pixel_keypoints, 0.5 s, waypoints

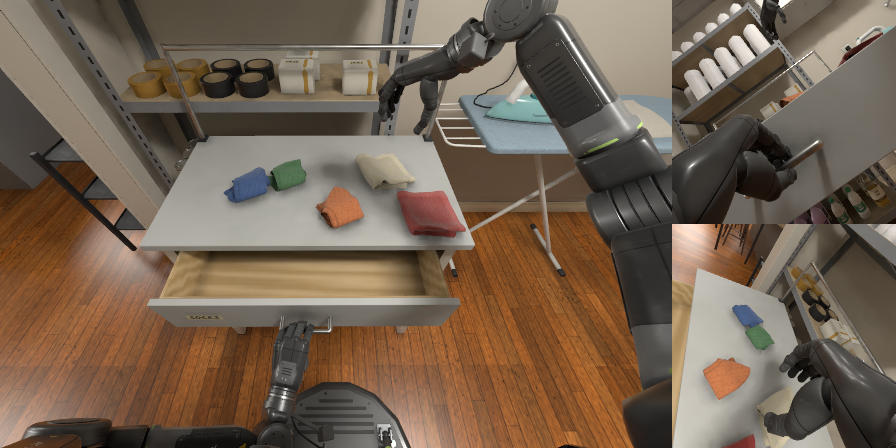R 130 -204 521, -7 60 80, -82 -50 29, 56, tips 15 12 124, 21 82 125, 4 82 125, -12 83 121, -28 85 109. L -69 263 651, 14 -26 96, -12 95 28, 1, tips 16 -37 124, 21 -54 126, 4 -52 125, -12 -49 122, -28 -50 109. Base. Head 0 49. Camera 1386, 0 -63 -77

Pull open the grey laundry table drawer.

R585244498581355501549335497t500500500i500500500m500500500l500499500 L454755441470691450469684453t502469485i498524488m500503499r501505497l502503500 B500500500
